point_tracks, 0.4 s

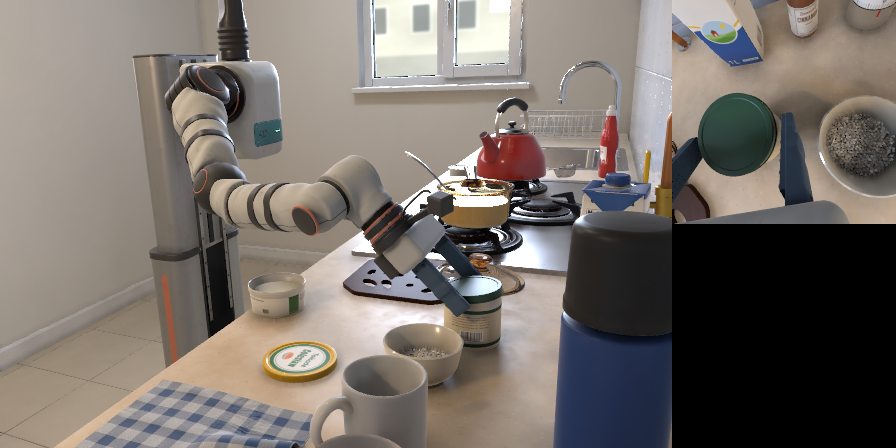R 158 102 746, 67 73 -9, -39 25 -89, 96. Camera 370, -4 -97 -26
0: (394.1, 233.8, 0.756)
1: (466.0, 286.4, 0.797)
2: (447.9, 320.2, 0.695)

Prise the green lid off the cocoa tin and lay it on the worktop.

0: (406.5, 217.6, 0.751)
1: (471.4, 276.8, 0.794)
2: (455.2, 307.1, 0.698)
